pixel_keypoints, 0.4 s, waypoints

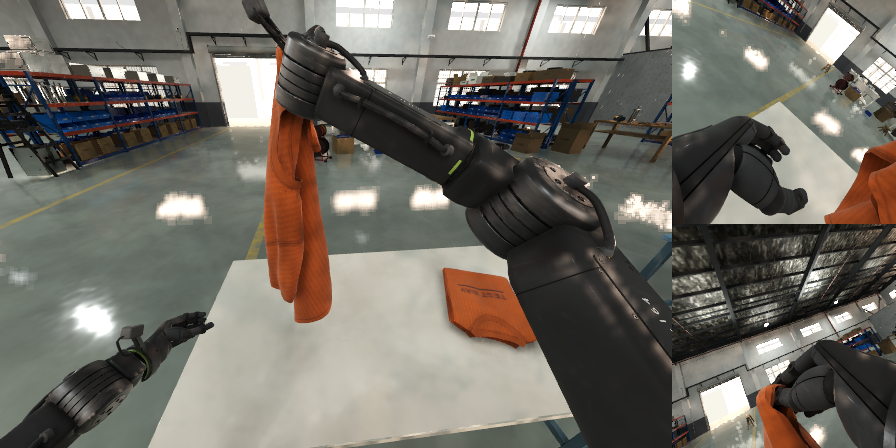R -79 -303 400, -61 -33 72, 66 -72 23, 0, tips 13 36 105, 19 46 107, 4 44 106, -10 38 102, -23 40 92. L -308 228 524, 69 -3 72, 72 8 -69, 42, tips 13 -13 104, 18 -67 105, 3 -68 105, -10 -68 102, -23 -68 93. Base. Head -5 30. Camera 1590, 0 -86 -50

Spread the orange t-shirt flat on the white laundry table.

R496220504452251503460242503t505539474i496475487m500487492r500501500l500500500 L340663484404624525390612496t500500500i500501500m500502500r500503500l500500498 B500500500
